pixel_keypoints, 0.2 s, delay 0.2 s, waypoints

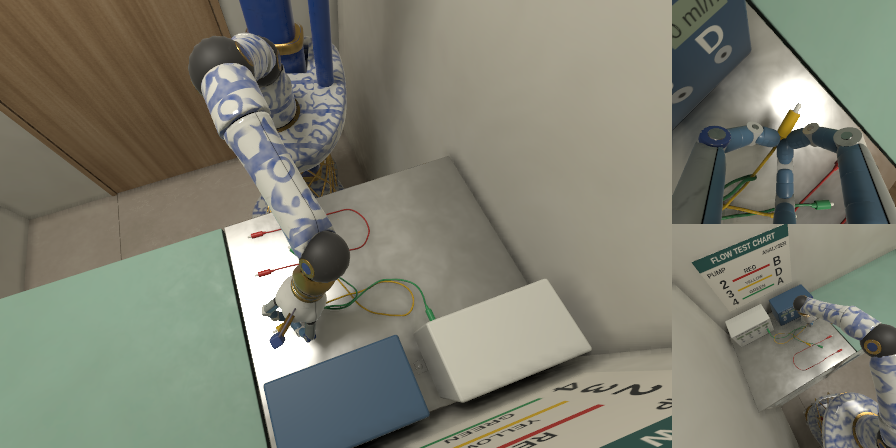R -93 192 663, -30 58 76, -56 -75 35, 2, tips 0 -13 132, 9 6 132, -1 2 132. Base. Camera 731, -4 -43 -90

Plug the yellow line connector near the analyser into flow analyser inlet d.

R459596508453649497448641493t500511493i485491488m513491487
